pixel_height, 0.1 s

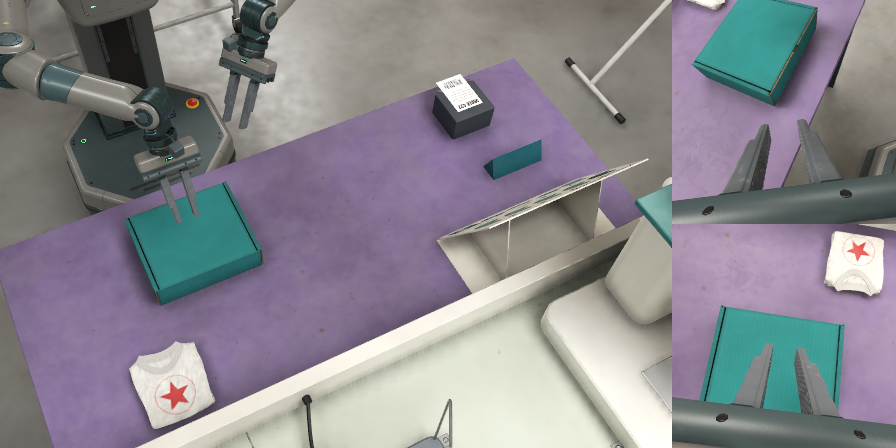R -294 1487 1000, 19 91 -38, -89 0 -45, 30. L -206 1500 1283, -24 83 -51, -86 5 50, 36. Base. Camera 1669, 2 84 55, 100 -2 0

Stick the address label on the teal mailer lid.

R185212181 L260127161490463534500 B500500500
